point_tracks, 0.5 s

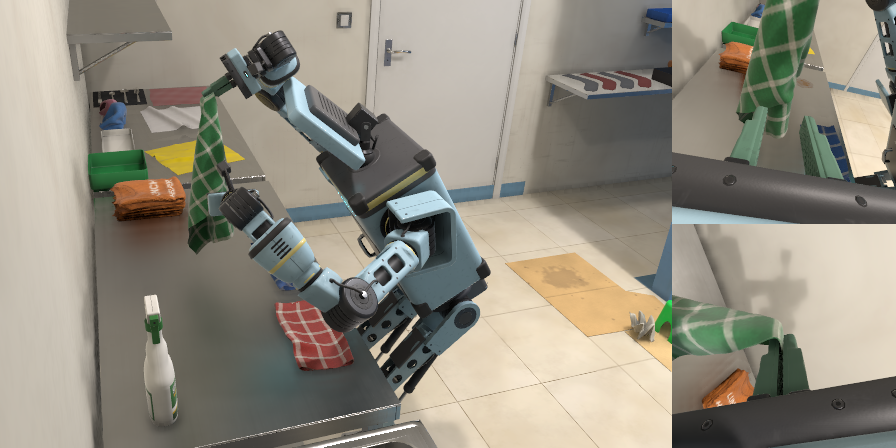R -318 -321 1665, -84 54 -1, -44 -70 -56, 2. L -259 -64 1597, -30 -15 94, 95 -11 28, 34. Base. Camera 1887, 3 -89 -46
0: (247.7, 67.6, 1.667)
1: (209.4, 97.3, 1.671)
2: (204.6, 90.2, 1.659)
10: (233.9, 202.5, 1.484)
11: (237.4, 195.1, 1.605)
12: (214.7, 197.3, 1.590)
base: (0.000, 0.000, 0.000)

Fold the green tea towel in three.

0: (247.7, 67.7, 1.667)
1: (209.3, 97.0, 1.671)
2: (204.8, 90.4, 1.659)
